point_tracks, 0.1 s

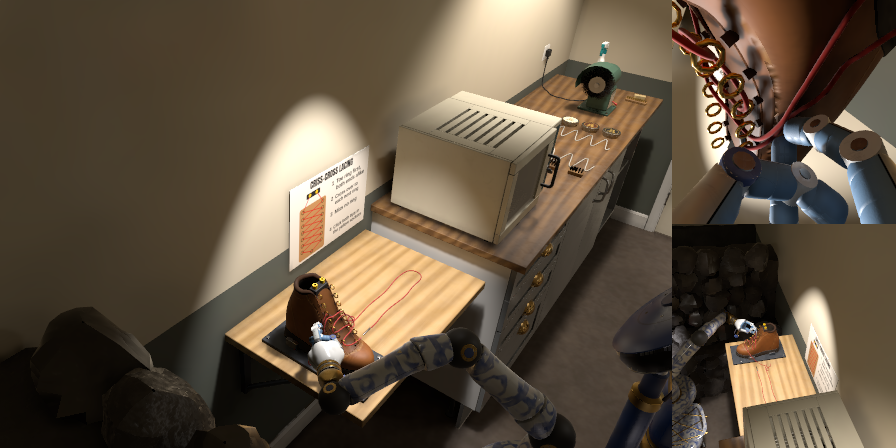R -39 283 1581, -14 -47 87, -99 3 -14, 14, tips 0 28 100, 7 4 146, -8 4 147. Base. Camera 2038, 5 -84 -54
0: (326.0, 359.3, 1.476)
1: (326.6, 328.8, 1.583)
2: (313.9, 329.6, 1.578)
3: (0.000, 0.028, 0.100)
4: (0.007, 0.004, 0.146)
5: (-0.008, 0.004, 0.147)
base: (0.000, 0.000, 0.000)

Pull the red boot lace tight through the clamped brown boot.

0: (326.4, 358.9, 1.477)
1: (326.8, 328.5, 1.584)
2: (314.5, 329.2, 1.579)
3: (0.000, 0.027, 0.099)
5: (-0.007, 0.004, 0.146)
